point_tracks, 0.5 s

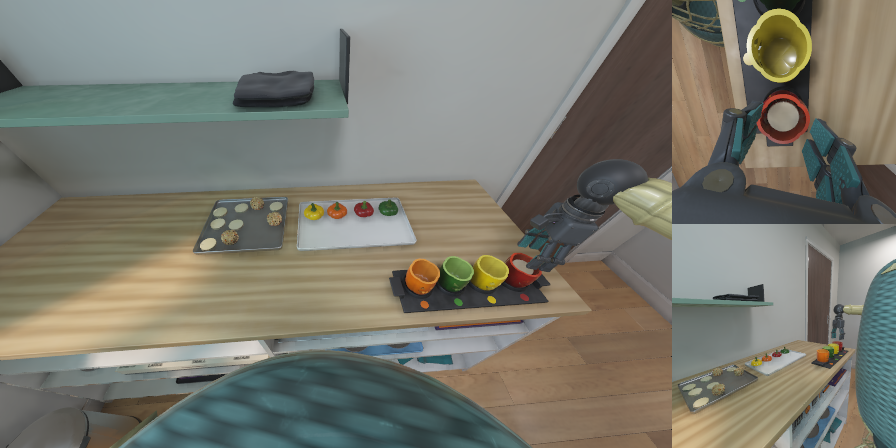R 535 80 601, 1 70 71, 25 -69 68, 64. Base. Head 11 45. Camera 1436, 0 -70 -71
0: (567.0, 221.5, 0.515)
1: (540.1, 265.8, 0.573)
2: (529.1, 241.3, 0.629)
base: (0.000, 0.000, 0.000)
head: (0.188, 0.793)

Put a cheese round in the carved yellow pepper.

0: (565.9, 221.1, 0.516)
1: (539.2, 265.4, 0.574)
2: (528.3, 241.0, 0.630)
base: (0.000, 0.000, 0.144)
